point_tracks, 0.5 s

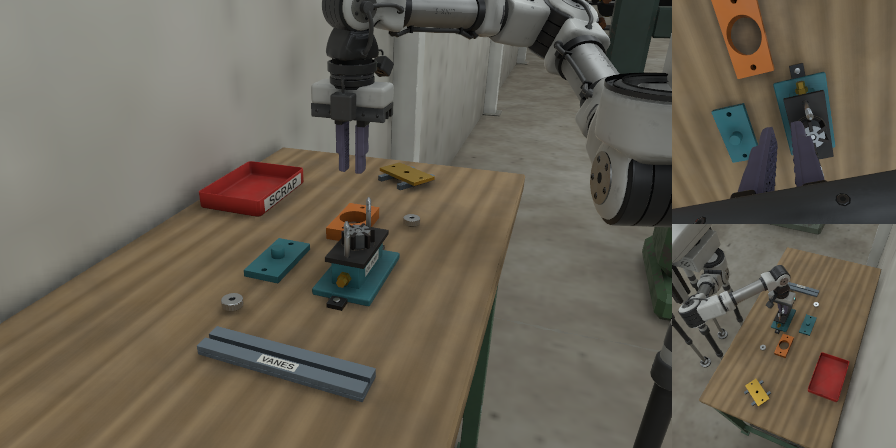R 25 -92 821, 2 90 44, 92 15 -35, 15. Base. Camera 1316, -2 -90 -43
0: (351.1, 82.6, 0.769)
1: (340.5, 161.1, 0.827)
2: (362.3, 163.8, 0.815)
base: (0.000, 0.000, 0.000)

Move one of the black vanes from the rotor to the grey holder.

0: (350.1, 129.4, 0.711)
1: (338.8, 210.4, 0.769)
2: (362.3, 214.0, 0.757)
